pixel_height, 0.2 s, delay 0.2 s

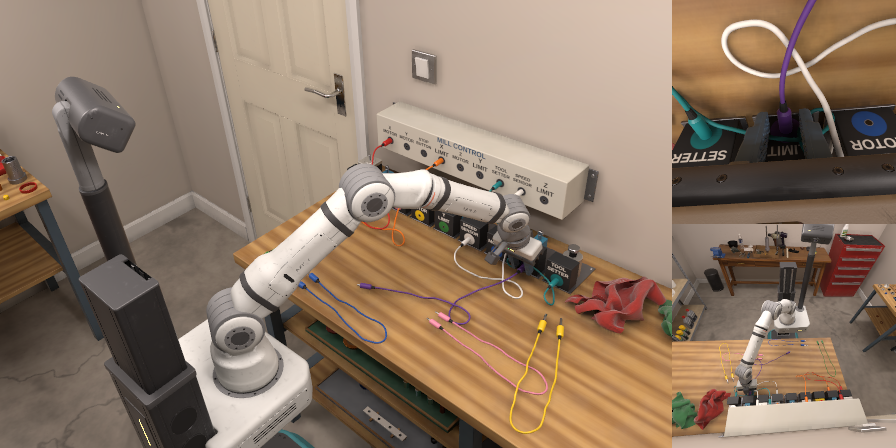R 377 1075 1234, 25 94 24, -69 0 72, 30. Base. Camera 1110, -5 59 81, 100 9 0

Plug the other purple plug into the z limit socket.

R518259066 B500500500
